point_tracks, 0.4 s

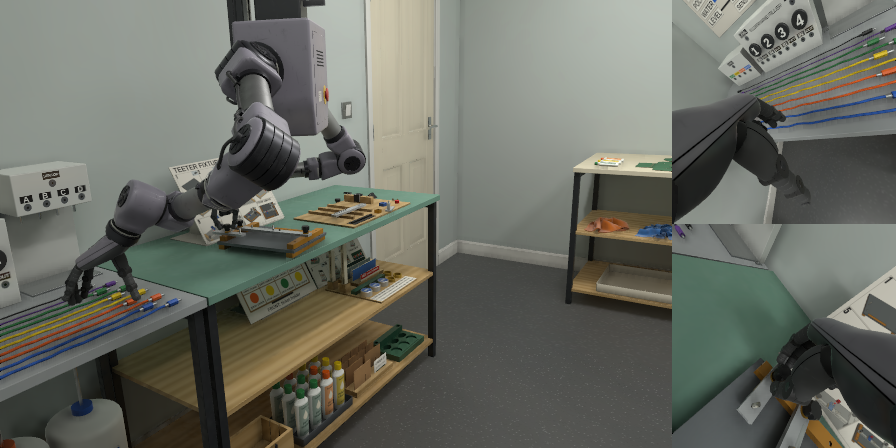R -368 5 1843, 5 96 27, -99 1 16, 28, tips 15 26 124, 22 68 125, 5 68 125, -11 40 63, -27 38 57. L -464 145 1116, 4 96 26, 99 -2 -11, 96, tips 15 12 123, 26 -105 124, 5 -106 125, -16 -106 122, -40 -102 103. Base. Camera 541, -4 -97 -26
0: (221.8, 189.6, 1.811)
1: (232.4, 224.5, 1.839)
2: (218.9, 224.5, 1.847)
3: (0.015, 0.026, 0.124)
4: (0.022, 0.068, 0.125)
5: (0.005, 0.068, 0.125)
6: (-0.011, 0.040, 0.063)
7: (-0.027, 0.038, 0.057)
10: (97.7, 237.6, 1.085)
11: (134.1, 294.1, 1.109)
12: (80.1, 294.1, 1.122)
13: (0.015, 0.012, 0.123)
14: (0.026, -0.105, 0.124)
15: (0.005, -0.106, 0.125)
16: (-0.016, -0.106, 0.122)
17: (-0.040, -0.102, 0.103)
base: (0.000, 0.000, 0.000)

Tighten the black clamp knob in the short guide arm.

0: (222.7, 189.5, 1.813)
1: (232.5, 223.0, 1.859)
2: (220.0, 225.9, 1.829)
3: (0.015, 0.025, 0.124)
4: (0.022, 0.069, 0.125)
6: (-0.012, 0.040, 0.065)
7: (-0.027, 0.038, 0.059)
10: (97.7, 237.4, 1.085)
11: (133.9, 293.9, 1.110)
12: (79.9, 293.9, 1.123)
